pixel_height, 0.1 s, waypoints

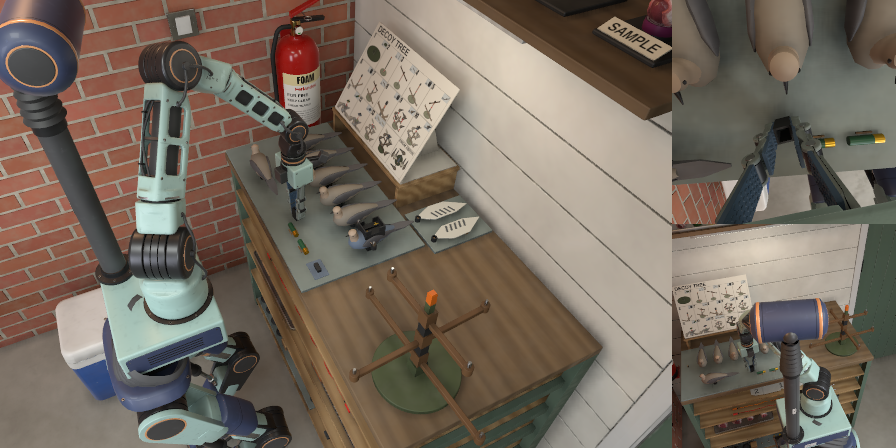R -109 1050 1076, 0 100 0, 57 0 -82, 21. Base. Camera 1092, 0 72 70, 100 0 0

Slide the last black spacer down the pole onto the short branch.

R297207048500501499479 B500500500
